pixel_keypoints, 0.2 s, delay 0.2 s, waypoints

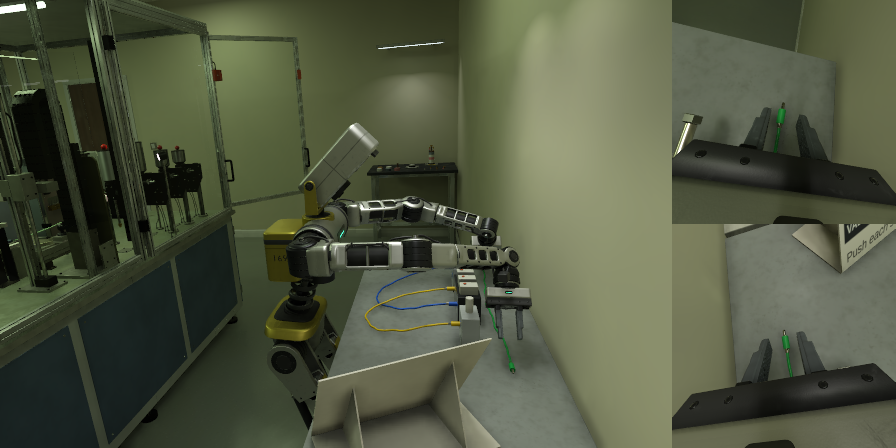R 456 289 1135, -9 91 -39, -98 0 22, 36. L 601 131 1764, 18 56 81, 98 0 -22, 36. Base. Camera 704, -7 -96 -27

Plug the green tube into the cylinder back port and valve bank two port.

R671614504684682504662679506 L648526501653550501638549501 B499500500
